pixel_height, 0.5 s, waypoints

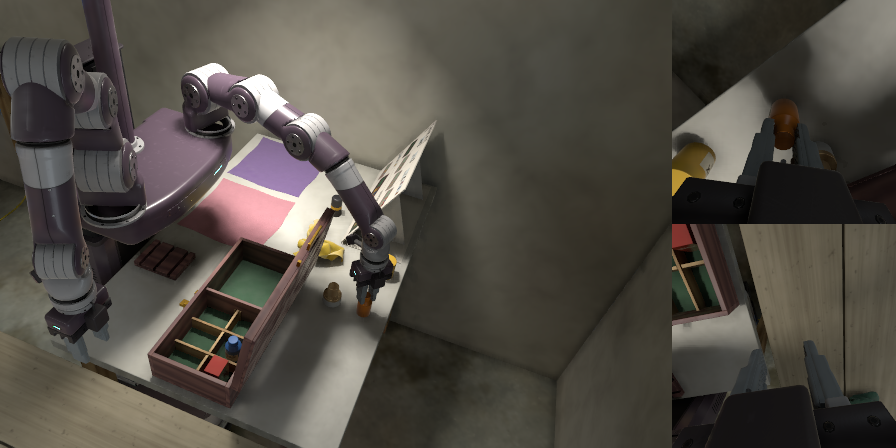R -361 817 550, 0 100 -1, -35 -1 -94, 42. L 185 992 865, 1 100 0, -91 1 -41, 22. Base. Camera 1060, 7 66 75, 99 -11 0

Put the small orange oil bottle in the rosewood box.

R090343243 L370254151500500500494 B500500500
